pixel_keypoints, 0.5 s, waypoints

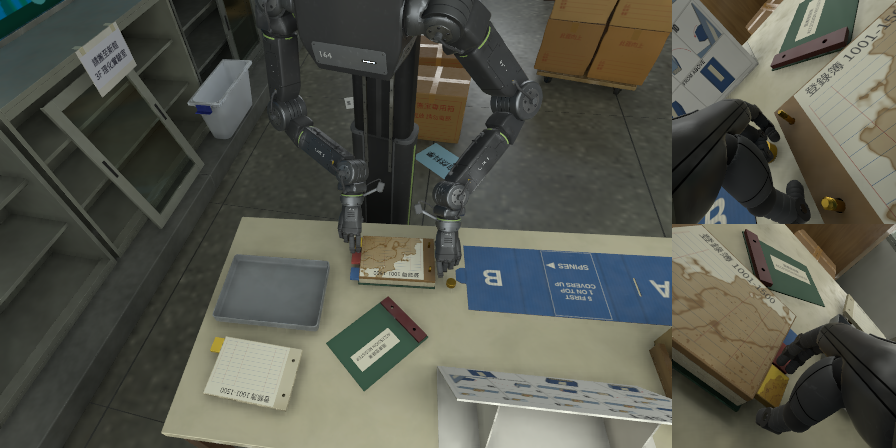R 59 49 1134, 8 64 76, -12 77 -63, 46, tips 13 10 105, 20 69 105, 5 69 105, -8 34 56, -18 33 50. L 279 114 1076, 9 64 76, 12 -77 63, 29, tips 13 -11 91, 13 -68 91, 5 -36 62, -8 -33 56, -18 -33 50. Base. Camera 1720, -8 -64 -76

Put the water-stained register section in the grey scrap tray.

R517482502520513498518535506t500510500i500490500m500495500r500500500l501500499 L607522501601548503602575499t499501500i500500500m500500500r500500500l500500500 B500500500
